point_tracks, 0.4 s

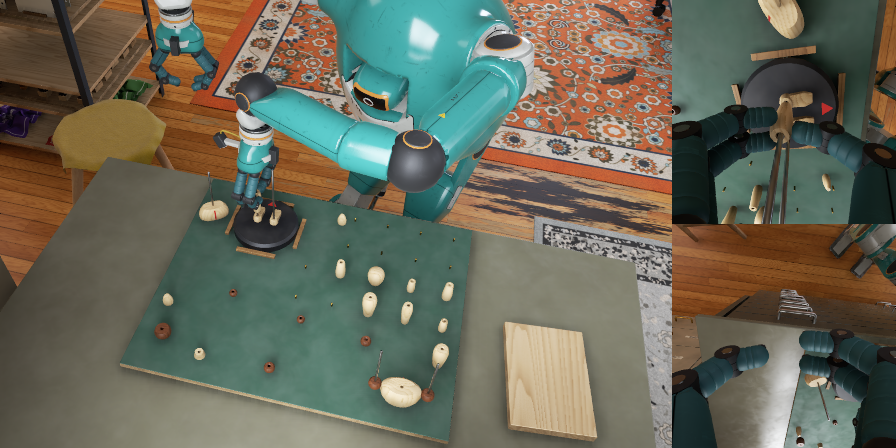R -302 -280 1291, -5 66 75, 100 7 1, 24, tips 0 -21 130, 12 20 130, -12 20 131. L -153 -51 1228, -8 71 70, 38 -63 68, 10, tips 0 14 129, 12 -13 131, -12 -13 131. Base. Camera 990, 5 -66 -75
0: (178.0, 32.6, 1.201)
1: (175.3, 84.1, 1.291)
2: (196.8, 85.6, 1.291)
3: (0.000, -0.021, 0.130)
4: (0.012, 0.020, 0.130)
5: (-0.012, 0.020, 0.131)
10: (255.5, 147.3, 1.144)
11: (259.4, 191.8, 1.238)
12: (252.1, 201.2, 1.218)
13: (0.000, 0.014, 0.129)
14: (0.012, -0.013, 0.131)
15: (-0.012, -0.013, 0.131)
base: (0.000, 0.000, 0.000)

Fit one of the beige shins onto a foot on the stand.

0: (178.0, 32.6, 1.200)
1: (175.2, 84.1, 1.290)
2: (196.9, 85.5, 1.291)
3: (0.000, -0.022, 0.130)
10: (254.6, 133.3, 1.119)
11: (259.8, 178.4, 1.217)
12: (249.9, 190.8, 1.190)
13: (0.000, 0.020, 0.129)
14: (0.012, -0.018, 0.131)
15: (-0.012, -0.017, 0.131)
